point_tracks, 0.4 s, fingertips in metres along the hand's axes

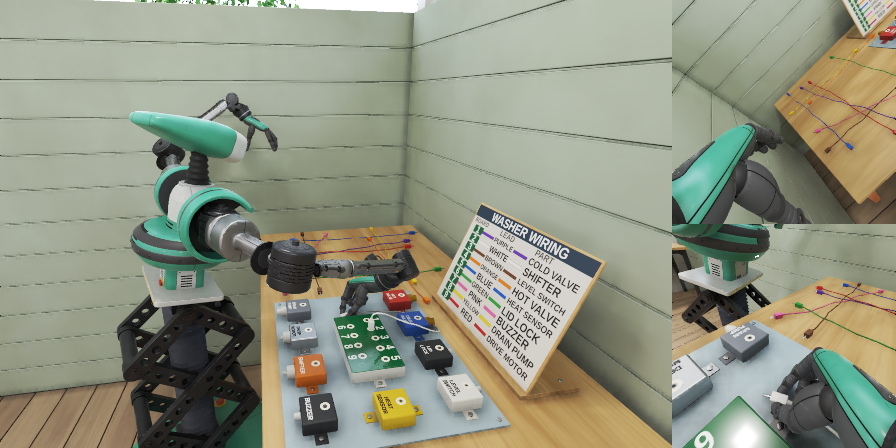R 27 247 1069, -45 89 1, -51 -27 82, 2, tips 15 34 125, 16 59 126, 6 44 74, -10 40 65, -21 39 59. L -318 -318 1631, 0 95 32, -100 0 -1, 96, tips 15 12 123, 21 -106 124, 4 -106 125, -13 -107 122, -28 -104 102. Base. Camera 594, 0 -95 -32
0: (364.3, 273.5, 1.067)
1: (347.0, 314.1, 1.060)
2: (342.7, 310.5, 1.078)
3 thumb: (0.015, 0.034, 0.125)
4 index: (0.016, 0.059, 0.126)
5 middle: (0.006, 0.044, 0.074)
6 ring: (-0.010, 0.040, 0.065)
7 little: (-0.021, 0.039, 0.059)
10: (257.7, 118.1, 1.593)
11: (245.7, 147.5, 1.630)
12: (273.2, 147.5, 1.631)
13 thumb: (0.015, 0.012, 0.123)
14 index: (0.021, -0.106, 0.124)
15 middle: (0.004, -0.106, 0.125)
16 ring: (-0.013, -0.107, 0.122)
17 little: (-0.028, -0.104, 0.102)
base: (0.000, 0.000, 0.000)

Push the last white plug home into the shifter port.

0: (364.4, 272.4, 1.066)
1: (346.9, 312.8, 1.059)
2: (343.0, 309.5, 1.076)
3 thumb: (0.016, 0.041, 0.123)
4 index: (0.017, 0.053, 0.124)
5 middle: (0.006, 0.044, 0.069)
6 ring: (-0.010, 0.040, 0.061)
7 little: (-0.021, 0.039, 0.054)
10: (257.6, 118.0, 1.593)
11: (245.7, 147.5, 1.630)
12: (273.2, 147.5, 1.631)
